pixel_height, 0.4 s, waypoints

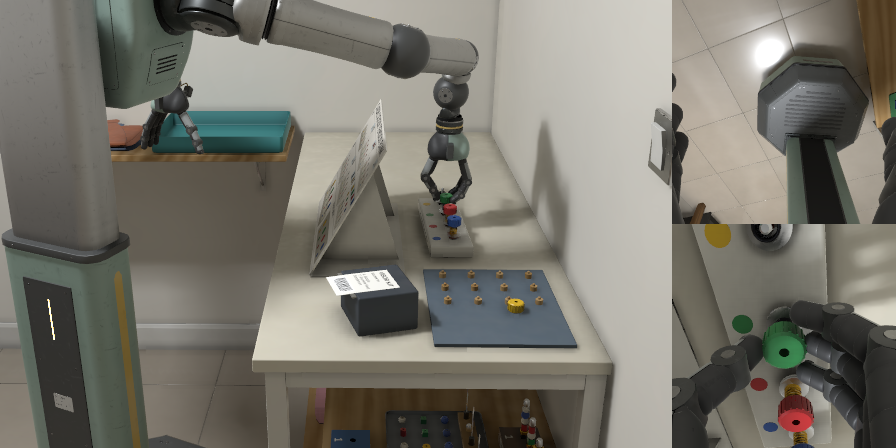R 244 642 1788, 0 100 0, 100 0 -6, 25, tips 0 -22 145, 23 13 145, 0 21 148, -23 15 146. L -408 584 2006, 0 100 0, 90 0 -44, 126, tips 0 76 145, 23 -74 147, 0 -74 147, -23 -74 147. Base. Camera 721, 0 37 93, 100 1 0

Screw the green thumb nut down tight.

R446193079500478499503t500498500i500502500m500501500r500501500 L173143137500500500500 B500500500
